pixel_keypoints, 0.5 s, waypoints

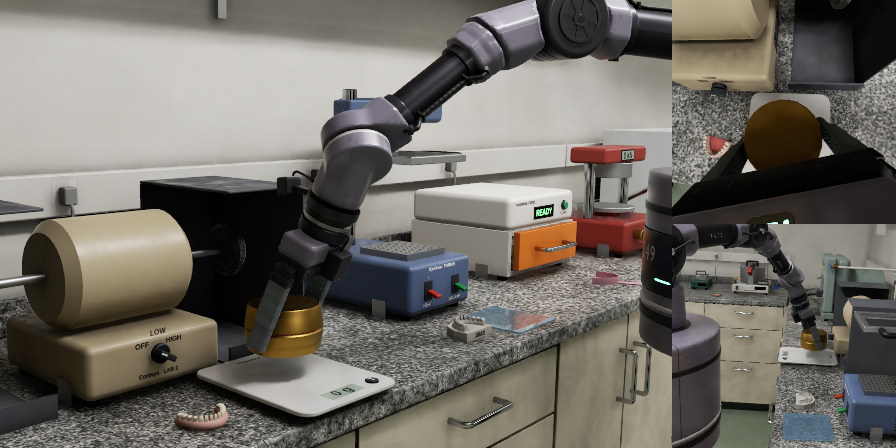R -70 138 1062, -36 88 32, 46 -12 88, 104. Camera 365, 1 -99 -14

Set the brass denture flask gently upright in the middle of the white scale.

R479564504423698508468664499
